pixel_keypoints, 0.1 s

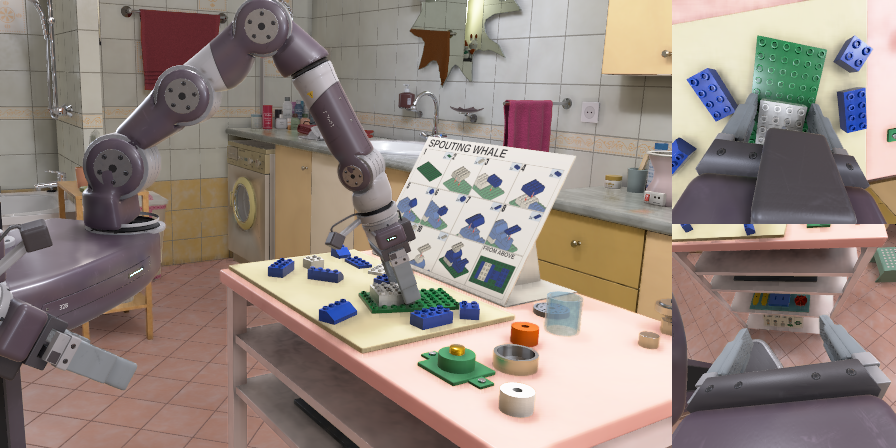R -254 144 723, 58 46 67, 71 12 -69, 94. L 118 110 1186, 34 90 27, 19 21 -96, 72. Base. Camera 391, 2 -98 -21

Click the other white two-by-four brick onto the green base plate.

R159638500 L545481497576586500558563499 B500500500
